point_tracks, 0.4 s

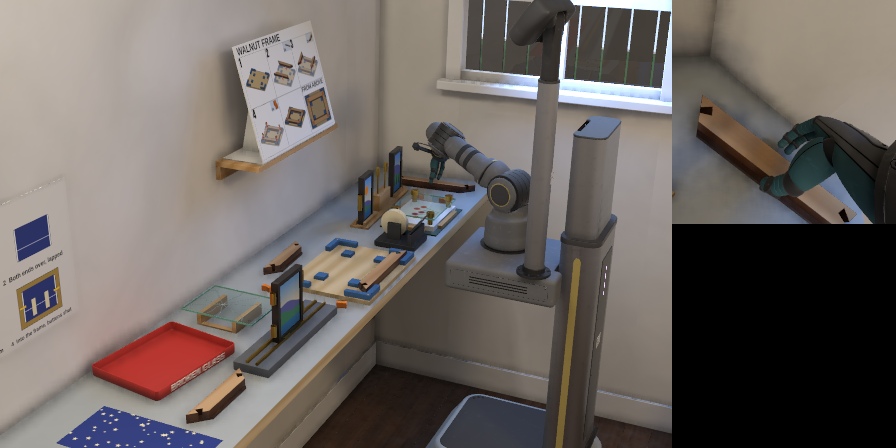R 331 -155 3312, -19 88 43, 39 -34 86, 44, tips 12 11 105, 18 67 105, 3 67 106. Base. Camera 1102, 0 -93 -37
0: (441.5, 144.7, 3.260)
1: (430.0, 180.0, 3.284)
2: (435.8, 174.4, 3.339)
3: (0.012, 0.011, 0.105)
4: (0.018, 0.067, 0.105)
5: (0.003, 0.067, 0.106)
base: (0.000, 0.000, 0.000)

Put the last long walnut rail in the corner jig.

0: (441.4, 148.3, 3.263)
1: (430.5, 183.0, 3.293)
2: (435.2, 178.3, 3.338)
3: (0.012, 0.017, 0.105)
4: (0.018, 0.060, 0.105)
5: (0.003, 0.060, 0.105)
